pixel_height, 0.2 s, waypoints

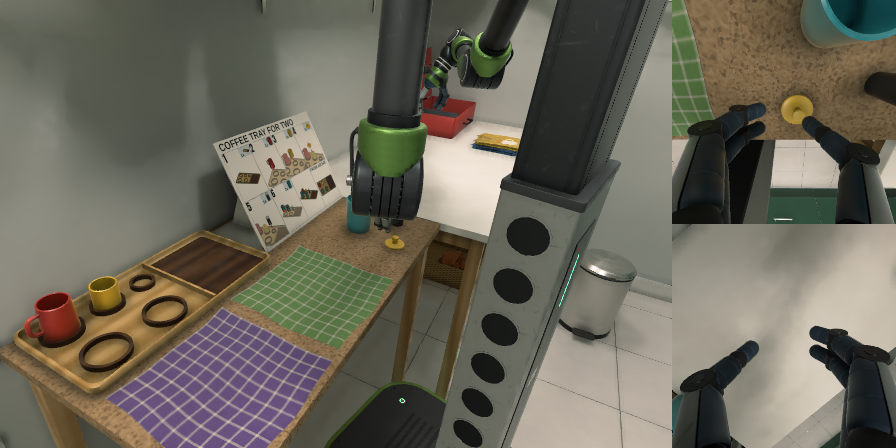R 361 342 1563, 0 96 29, 88 -14 45, 56, tips 0 -37 145, 12 36 147, -12 36 147. L 165 511 970, -2 100 0, 56 1 83, 40, tips 0 29 145, 12 -28 147, -12 -28 147. Base. Camera 592, 2 47 88, 100 -5 0

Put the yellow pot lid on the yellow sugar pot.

R429107250500500500501t500499500i500500500m500500500 L397222073500504498499t500500500i500500500m500500500 B500500500
